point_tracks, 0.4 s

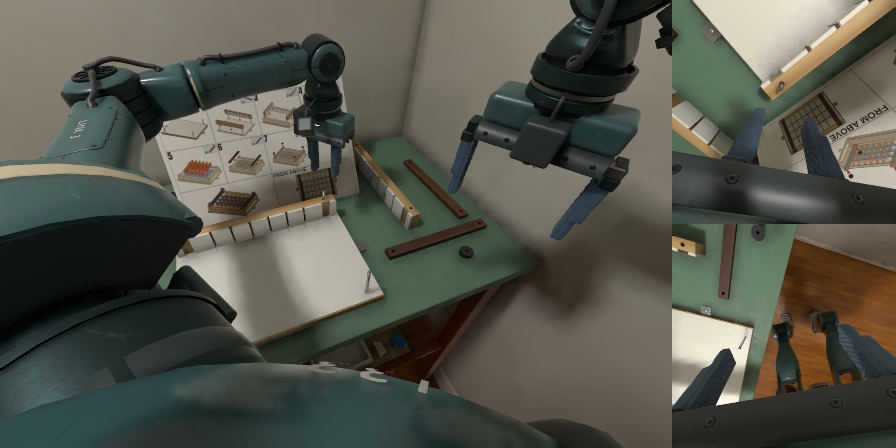R 200 -25 335, 0 70 72, 77 46 -45, 110. L -23 -121 606, 0 70 72, -87 -36 35, 40. Base. Head 40 46. Camera 482, 0 -70 -72
0: (562.4, 99.7, 0.249)
1: (451.9, 180.3, 0.364)
2: (566.2, 227.7, 0.306)
10: (322.4, 111.6, 0.520)
11: (312.4, 162.6, 0.616)
12: (336.1, 170.7, 0.596)
base: (0.000, 0.000, 0.000)
head: (0.698, 0.801)

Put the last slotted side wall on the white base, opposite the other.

0: (563.1, 99.7, 0.249)
1: (452.2, 180.3, 0.364)
2: (566.6, 227.8, 0.306)
10: (322.5, 111.6, 0.520)
11: (312.4, 162.6, 0.616)
12: (336.2, 170.7, 0.596)
base: (0.017, -0.011, -0.123)
